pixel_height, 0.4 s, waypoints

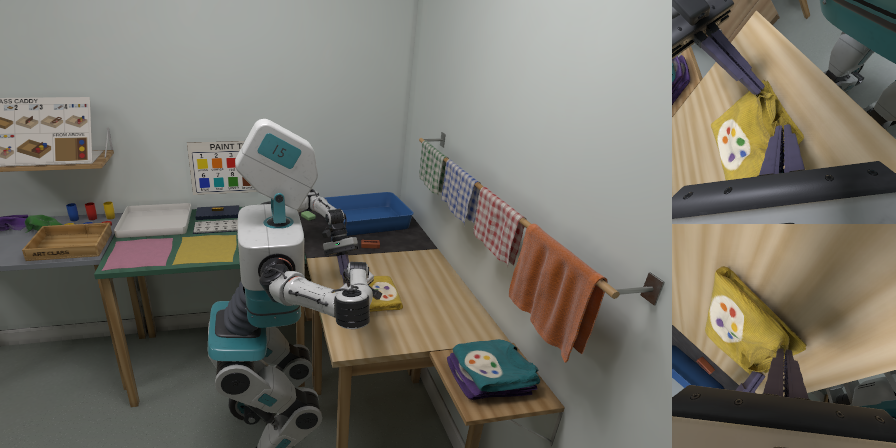R 88 984 1386, 0 83 56, -73 39 -57, 3. L 68 983 1505, 21 83 -52, -88 38 26, 3. Base. Camera 1024, 1 44 90, 100 -2 0

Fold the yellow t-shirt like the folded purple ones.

R351301040499500501515 L345281040500500500515 B500500500
